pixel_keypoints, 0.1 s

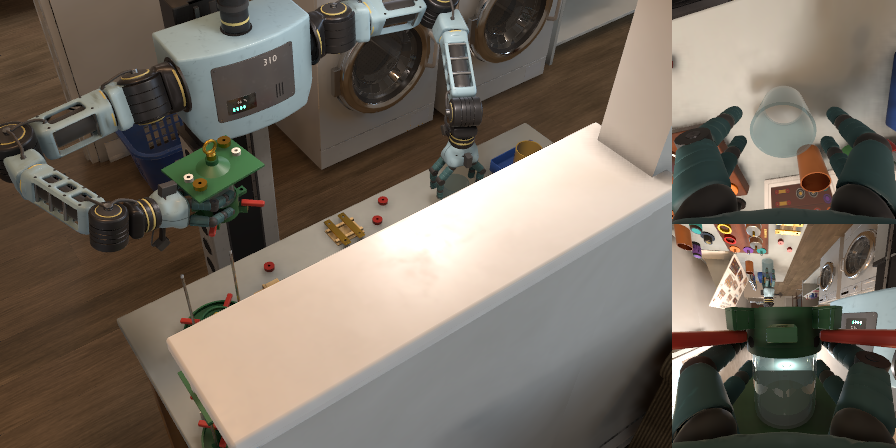R -229 -59 1436, 73 -29 62, -67 -53 53, 70, tips 19 -42 131, 19 44 131, -19 39 131, -19 -39 131. L 297 -100 1876, 2 70 71, 94 -26 23, 88, tips 19 52 131, 19 -52 131, -19 -52 131, -19 51 132. Base. Camera 1343, -2 -70 -71

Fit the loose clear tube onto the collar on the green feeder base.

R324477500390466503368437497t499513499i503479498m503482498r503517498 L622389505632438503601450506t500488500i500511500m500511500r500490500 B500500500
